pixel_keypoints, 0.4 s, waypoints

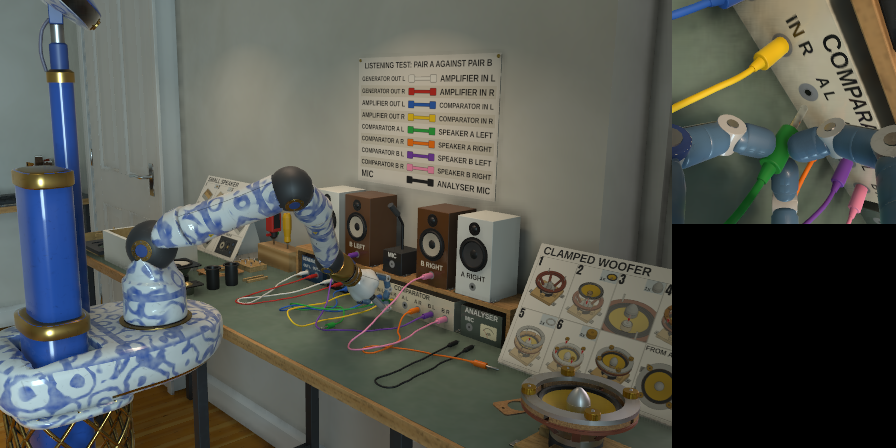R 136 213 1910, 61 50 62, 79 -29 -54, 11, tips 0 -15 132, 10 6 131, -12 8 132. Base. Camera 642, 0 -98 -20

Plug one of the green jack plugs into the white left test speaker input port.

R500564482525595482530592485t500508494i497497498m508490492 B500500500
